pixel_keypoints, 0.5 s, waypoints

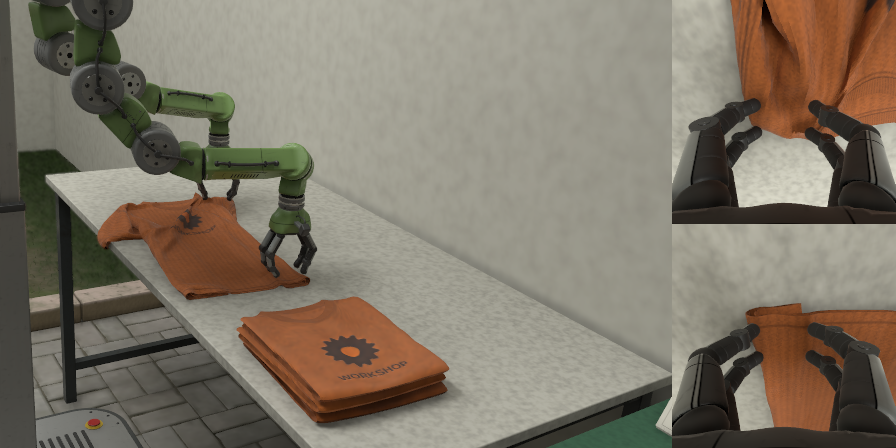R -114 100 1875, -8 94 34, -88 9 -47, 53, tips 19 -34 147, 18 34 146, -18 34 146, -18 -34 146. L -345 -87 2337, -8 94 34, -98 -2 -17, 53, tips 18 35 147, 18 -34 147, -18 -35 146, -18 34 146. Base. Camera 775, 8 -94 -34

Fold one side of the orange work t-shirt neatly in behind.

R453502503465570504434576502t500500500i500501500m500501500r500500500 L382403502370462502392463502t500500501i500500501m500500500r500500500 B500500500
